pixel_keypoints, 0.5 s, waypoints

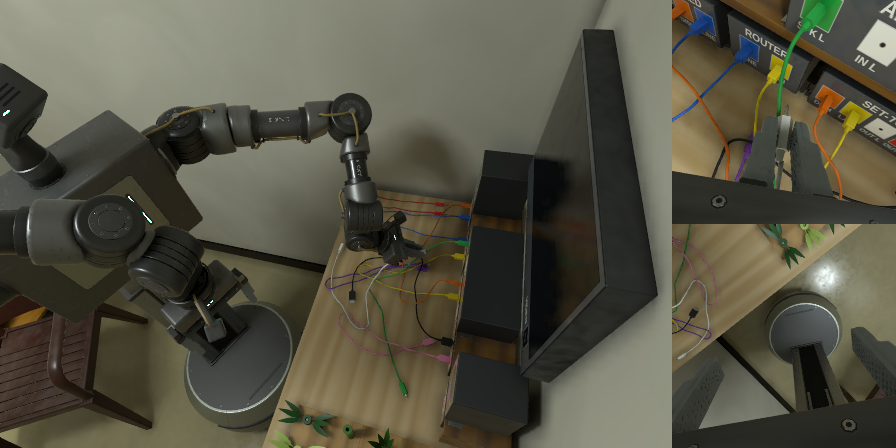R -195 171 677, 13 58 80, -66 66 -37, 110. L 231 76 1081, 84 25 48, 10 80 -59, 13. Base. Camera 1084, -13 -58 -80

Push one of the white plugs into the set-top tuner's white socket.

R360598500416603500360686500 L555570482588603469588594461 B500500500
